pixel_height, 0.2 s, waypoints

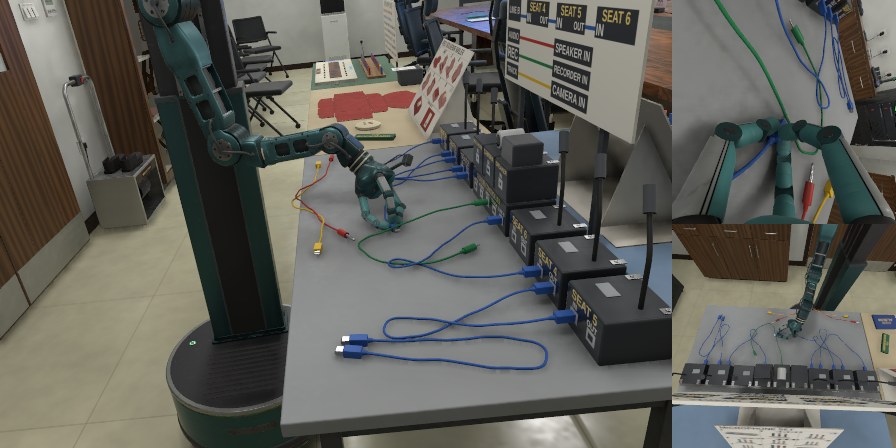R 73 489 1029, 26 54 -80, -74 -42 -52, 4, tips 0 -15 151, 1 1 145, -13 8 152. Base. Camera 508, -4 43 90, 99 10 0

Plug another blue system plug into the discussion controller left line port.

R389218020500500500512t500526483i484491487m531481474 B500500500
